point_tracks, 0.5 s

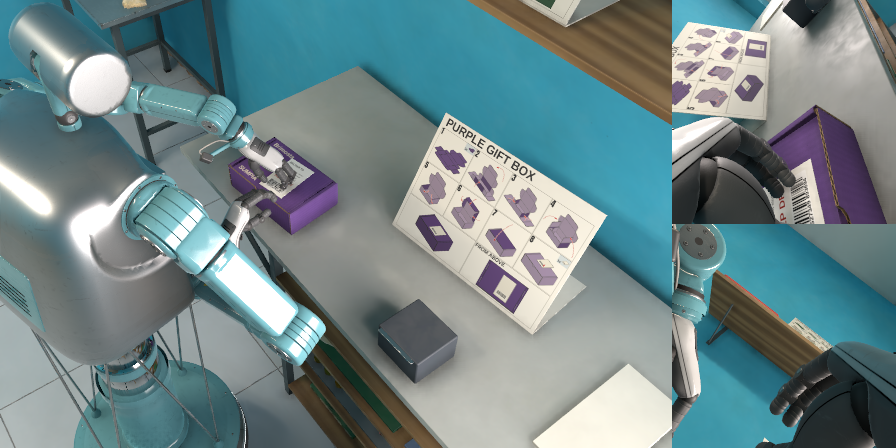R -149 -41 1554, 68 -33 66, 19 -79 -58, 26, tips 15 26 124, 21 67 125, 4 67 125. L -148 -102 1718, 11 51 85, -93 -25 27, 36, tips 15 -21 124, 21 -72 125, 4 -73 125. Base. Camera 2091, -1 -67 -74
0: (222.6, 222.1, 1.475)
1: (264.6, 212.5, 1.567)
2: (267.3, 195.2, 1.541)
3: (0.015, 0.026, 0.124)
4: (0.021, 0.067, 0.125)
5: (0.004, 0.067, 0.125)
10: (262.5, 150.1, 1.615)
11: (262.1, 177.2, 1.725)
12: (283.3, 182.8, 1.710)
13: (0.015, -0.021, 0.124)
14: (0.021, -0.072, 0.125)
15: (0.004, -0.073, 0.125)
base: (0.000, 0.000, 0.000)

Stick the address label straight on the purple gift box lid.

0: (222.6, 221.9, 1.475)
1: (264.6, 212.4, 1.567)
2: (267.4, 195.1, 1.541)
4: (0.022, 0.067, 0.125)
10: (239.6, 116.8, 1.597)
11: (240.8, 146.4, 1.708)
12: (262.0, 151.7, 1.692)
14: (0.022, -0.073, 0.126)
15: (0.004, -0.072, 0.126)
